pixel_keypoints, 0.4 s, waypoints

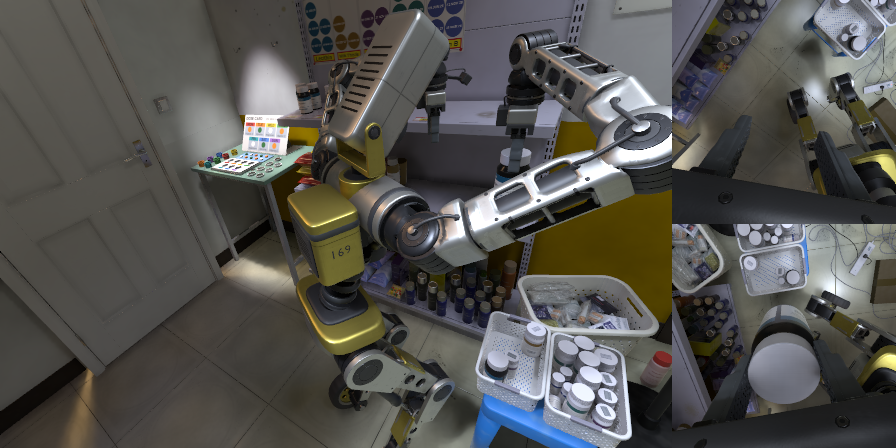R 385 -137 678, 15 83 53, -48 53 -70, 56. L 275 -255 895, 15 83 53, -13 55 -82, 62. Base. Camera 1448, -15 -83 -53

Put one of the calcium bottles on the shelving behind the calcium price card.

R686316499678394495675412504 L596298500597372500594358500 B500500353
